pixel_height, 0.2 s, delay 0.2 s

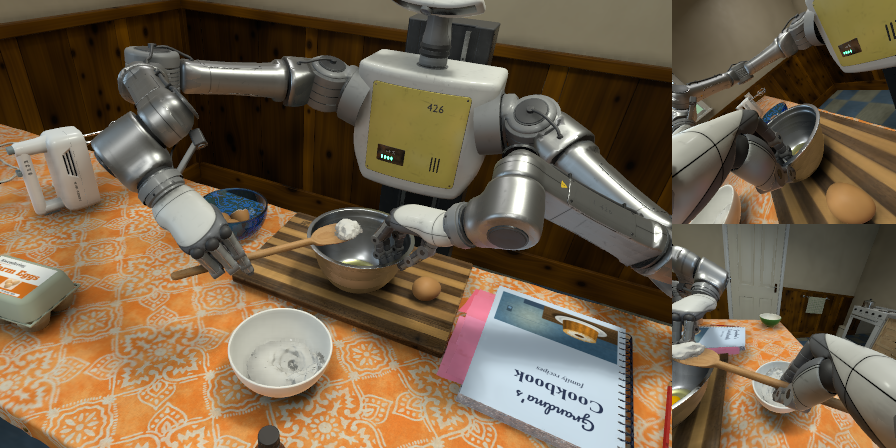R -110 432 531, 49 87 10, 48 -17 -86, 0, tips 17 42 135, 18 53 135, 7 48 68, -11 47 60. L 132 469 620, -21 96 18, 74 28 -61, 1, tips 17 -39 134, 25 -56 136, 7 -57 135, -11 -61 131. Camera 579, 3 55 84, 100 -6 0

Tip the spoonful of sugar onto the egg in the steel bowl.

R269265151499470503500t505517494i503484493m500500500r500500500 L397258110500500500499t500493498i498504498m500502499r500500500
